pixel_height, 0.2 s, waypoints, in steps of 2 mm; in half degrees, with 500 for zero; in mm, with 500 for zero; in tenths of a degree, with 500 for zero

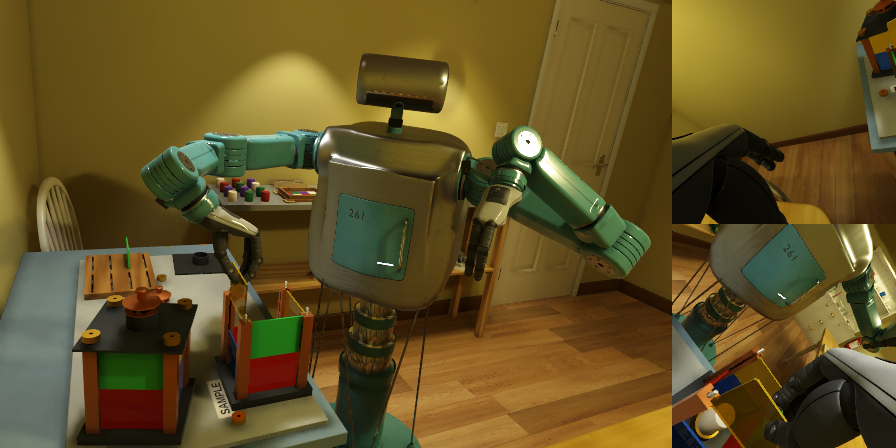R -134 367 805, 17 98 -14, 87 -8 50, 0, tips 15 39 124, 24 52 125, 6 51 125. L 288 284 800, 0 100 0, 42 0 91, 96, tips 15 12 123, 21 -106 124, 4 -106 125. Base. Camera 1384, 3 29 96, 99 -11 0

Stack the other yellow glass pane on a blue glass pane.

R238287498499500497500t501516494i498493497m500492495 L477260550 B500500500
